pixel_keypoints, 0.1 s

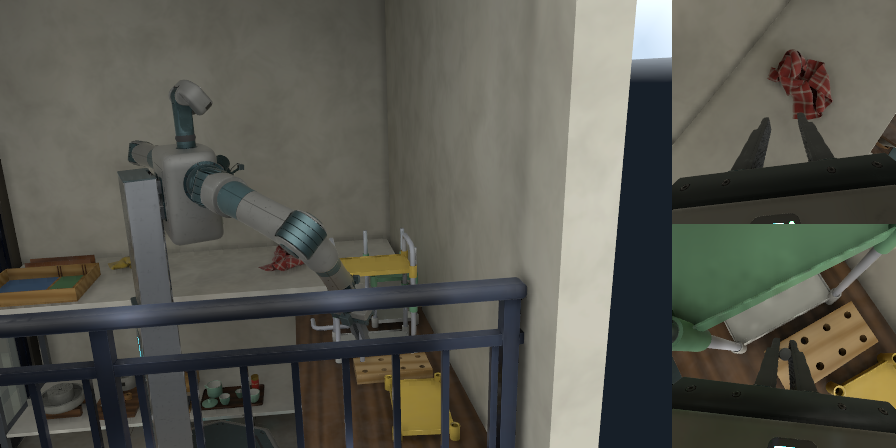R 88 371 1874, 29 75 59, 83 11 -54, 15. L -405 -50 2618, 33 76 55, 75 14 -65, 46. Base. Camera 972, -5 -96 -27

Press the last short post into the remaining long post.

R516606491525643489530645493 L398450500414483500404481500 B500500500
